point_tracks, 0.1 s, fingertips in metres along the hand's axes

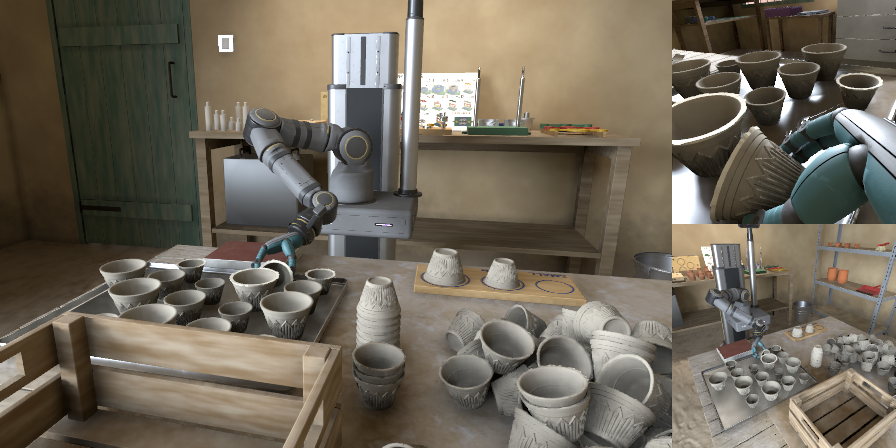R -128 108 969, 3 81 -58, -100 1 -4, 49, tips 13 7 105, 18 70 105, 4 67 105. Base. Camera 379, 0 -97 -25
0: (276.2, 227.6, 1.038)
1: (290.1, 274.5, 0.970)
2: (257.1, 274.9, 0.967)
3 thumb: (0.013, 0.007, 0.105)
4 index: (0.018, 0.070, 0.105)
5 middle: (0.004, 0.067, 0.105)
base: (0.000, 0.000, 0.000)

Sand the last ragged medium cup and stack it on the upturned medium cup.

0: (274.8, 217.4, 1.033)
1: (286.0, 265.8, 0.972)
2: (260.1, 266.1, 0.969)
3 thumb: (0.013, 0.021, 0.104)
4 index: (0.018, 0.060, 0.104)
5 middle: (0.004, 0.061, 0.104)
